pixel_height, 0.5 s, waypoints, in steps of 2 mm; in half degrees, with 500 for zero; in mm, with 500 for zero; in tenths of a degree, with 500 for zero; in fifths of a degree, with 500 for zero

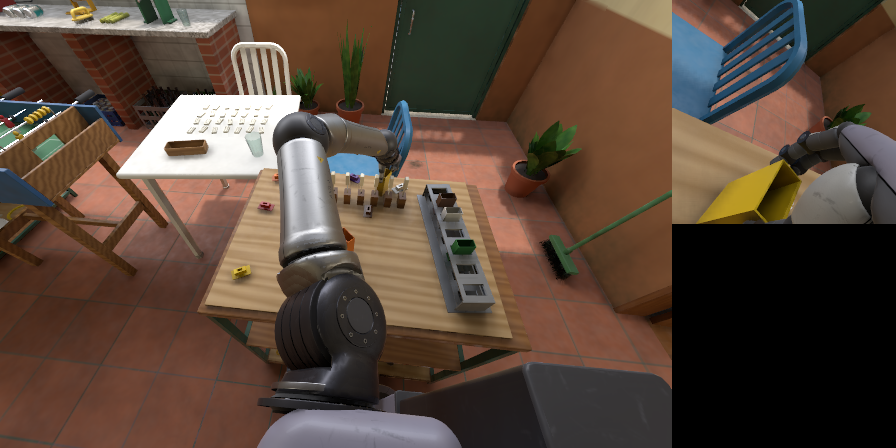R 163 551 634, -1 100 0, 57 0 82, 41, tips 13 11 104, 20 65 105, 5 65 105, -8 34 54. Base. Head -85 52. Camera 1420, 0 79 61, 100 0 0

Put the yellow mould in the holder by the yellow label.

R387160463500503500485t501516498i499492499m500492498r500500497
